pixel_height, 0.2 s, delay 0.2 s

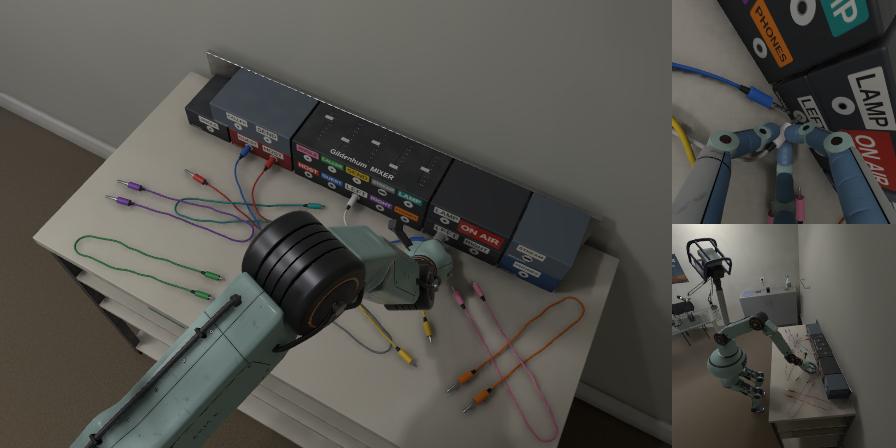R 215 1014 550, 35 69 64, 93 -36 -11, 9, tips 0 -14 146, 8 5 145, -13 8 147. Base. Camera 1046, 1 86 52, 100 -2 0

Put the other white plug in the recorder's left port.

R434249030501499499491t500505498i497498499m507495497 B500500500
